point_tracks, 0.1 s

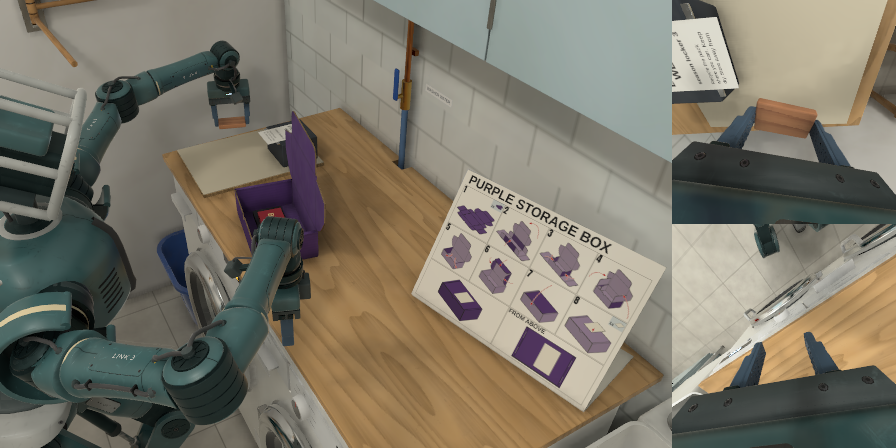R -89 185 1140, 0 79 62, -13 -61 78, 55. L -294 -293 1778, -3 67 74, -98 11 -14, 74. Base. Camera 980, 0 -79 -61
0: (282.2, 276.1, 1.066)
1: (287.1, 340.6, 1.111)
2: (284.3, 310.1, 1.169)
10: (226.9, 83.5, 1.689)
11: (214.0, 120.5, 1.771)
12: (247.6, 117.7, 1.784)
base: (0.000, 0.000, 0.000)

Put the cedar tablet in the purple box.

10: (229.5, 92.4, 1.644)
11: (216.6, 130.3, 1.725)
12: (249.7, 127.1, 1.739)
